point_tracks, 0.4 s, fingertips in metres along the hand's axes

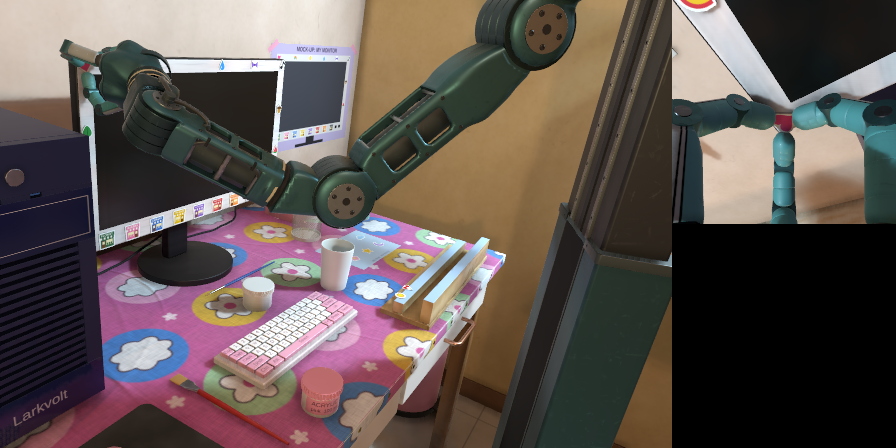R -390 -245 789, -85 -29 44, -51 68 -53, 17, tips 0 -17 137, 14 8 136, -14 8 136. Base. Camera 548, 11 -93 -36
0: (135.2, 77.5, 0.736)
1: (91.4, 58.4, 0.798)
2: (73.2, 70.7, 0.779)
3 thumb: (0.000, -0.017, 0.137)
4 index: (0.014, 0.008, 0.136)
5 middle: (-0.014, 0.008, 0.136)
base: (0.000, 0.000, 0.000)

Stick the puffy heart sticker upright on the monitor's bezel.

0: (133.3, 77.0, 0.739)
1: (86.2, 60.4, 0.797)
2: (75.4, 67.7, 0.786)
3 thumb: (0.000, -0.009, 0.132)
4 index: (0.004, 0.000, 0.128)
5 middle: (-0.006, 0.002, 0.130)
